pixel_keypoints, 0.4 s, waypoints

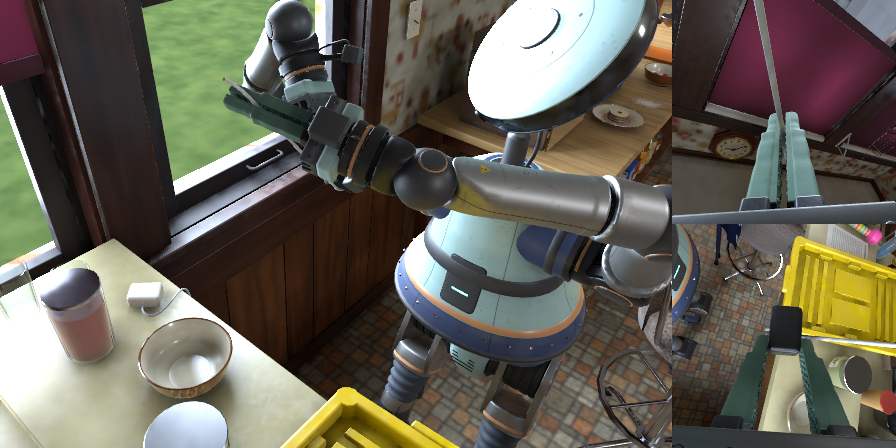R 0 -75 839, 30 95 7, -48 21 -85, 29. L -110 -141 635, -90 -41 13, -43 88 -20, 3. Camera 792, 3 -79 -61

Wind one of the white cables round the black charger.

R455324494481440478474444509 L548279587462226603475221626
